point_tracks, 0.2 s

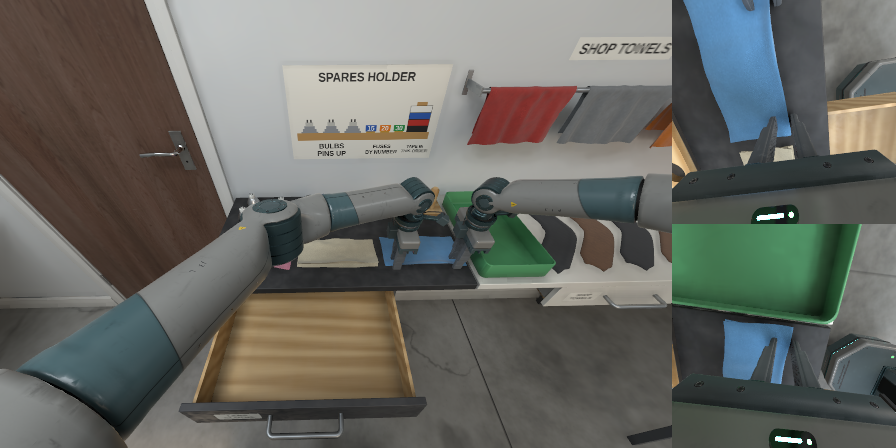R 368 112 792, 0 69 72, 0 72 -69, 26. L 184 114 791, 0 69 72, 0 72 -69, 26. Base. Head 0 42. Camera 1433, 0 -74 -67
0: (469.2, 233.6, 0.706)
1: (452.2, 253.3, 0.808)
2: (457.0, 265.6, 0.776)
10: (402.4, 234.2, 0.704)
11: (396.3, 266.3, 0.775)
12: (393.8, 254.1, 0.807)
base: (0.000, 0.000, 0.000)
head: (0.002, 0.734)

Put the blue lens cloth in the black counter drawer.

0: (469.0, 233.9, 0.707)
1: (452.0, 253.6, 0.809)
2: (456.8, 265.9, 0.778)
10: (402.3, 234.5, 0.705)
11: (396.1, 266.6, 0.776)
12: (393.7, 254.4, 0.808)
